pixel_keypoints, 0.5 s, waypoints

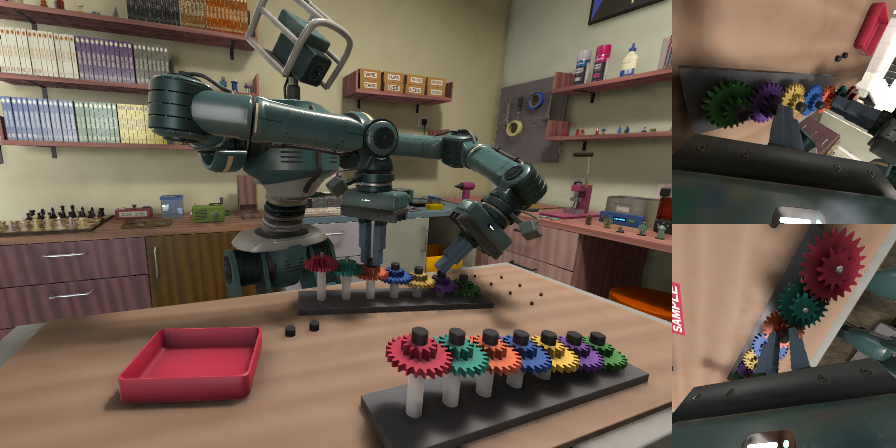R 65 60 592, -1 98 21, -79 -13 60, 15. L 202 78 612, -69 72 5, -71 -67 -20, 0. Base. Camera 278, 2 -98 -20

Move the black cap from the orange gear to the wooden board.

R538431487540532496530530481 L649504504602568506609578506 B500500500
